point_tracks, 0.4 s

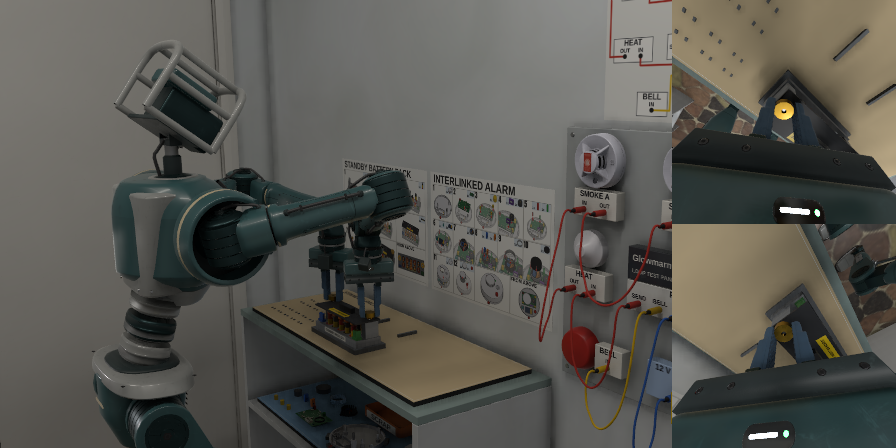R 78 203 1816, 3 98 18, -99 5 -9, 23. L -7 179 1963, 3 98 20, 87 7 -49, 25. Base. Camera 646, -3 -98 -19
0: (367.3, 259.8, 1.794)
1: (377.8, 309.7, 1.817)
2: (359.4, 310.8, 1.814)
10: (330.9, 247.7, 1.939)
11: (340.0, 295.4, 1.952)
12: (324.6, 293.2, 1.973)
base: (0.000, 0.000, 0.000)

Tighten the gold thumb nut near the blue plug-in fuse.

0: (367.1, 259.9, 1.794)
1: (371.7, 311.0, 1.808)
2: (365.4, 309.4, 1.823)
10: (331.1, 247.7, 1.940)
11: (332.3, 295.4, 1.953)
12: (331.8, 293.2, 1.973)
